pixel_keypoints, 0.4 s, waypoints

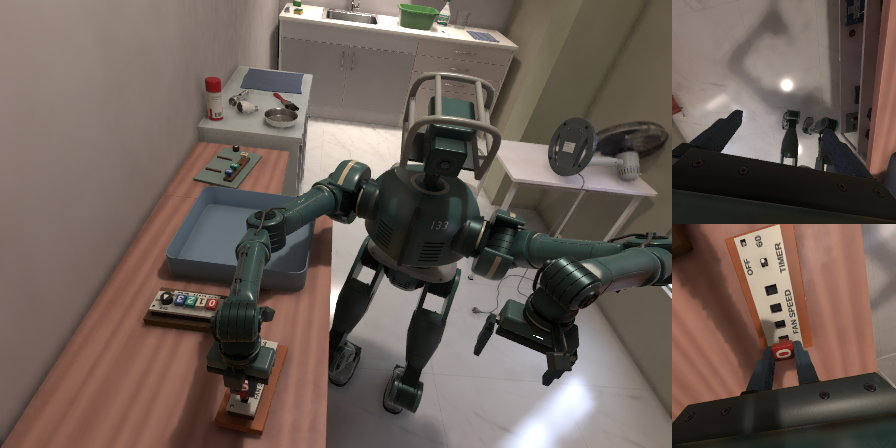R -179 317 750, -11 77 62, 98 19 -6, 26. L 315 247 692, -12 78 62, -90 -35 27, 110. Base. Camera 1630, 12 -78 -62

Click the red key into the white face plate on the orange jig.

R405692503399740503417747503 B500500500
